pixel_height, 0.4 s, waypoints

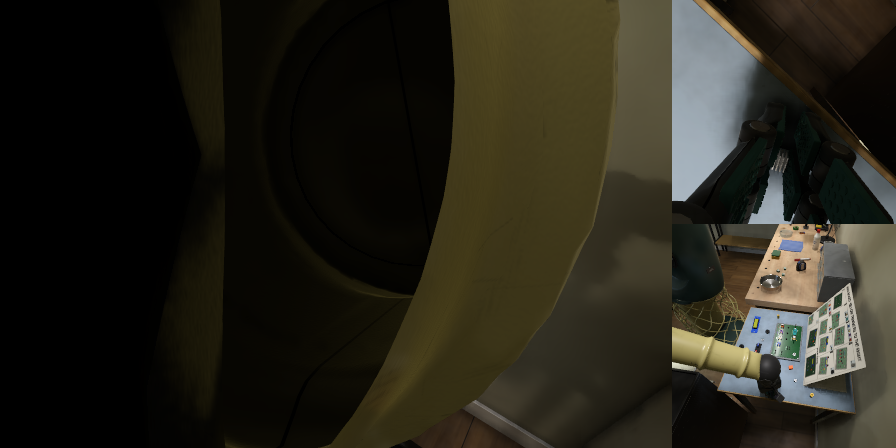R 146 474 359, 0 100 0, -12 1 -99, 11. Base. Camera 494, 6 70 72, 100 -9 0

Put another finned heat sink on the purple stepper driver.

R388261058500508500489 B500500500
